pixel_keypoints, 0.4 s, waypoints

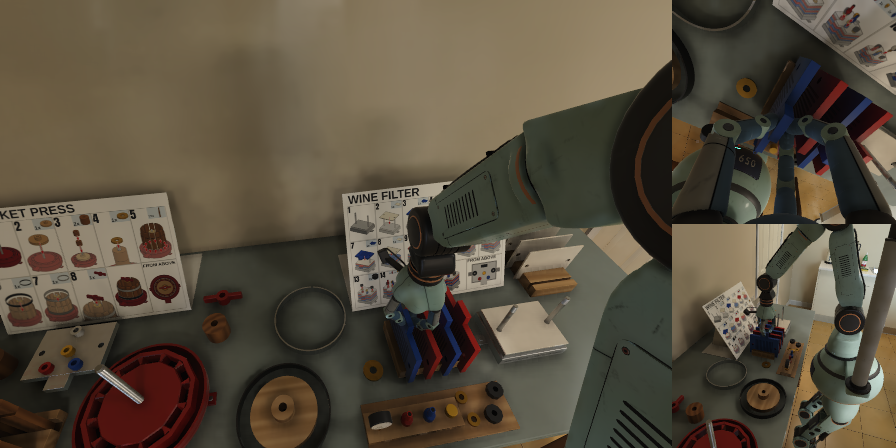R 148 190 628, -1 73 69, 98 -12 13, 6, tips 0 -15 145, 5 7 142, -5 7 143. Base. Head -9 44. Camera 1561, 0 -72 -69

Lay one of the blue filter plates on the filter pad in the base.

R585583491562639490583634494t500528482i475482476m526481474 B500500500
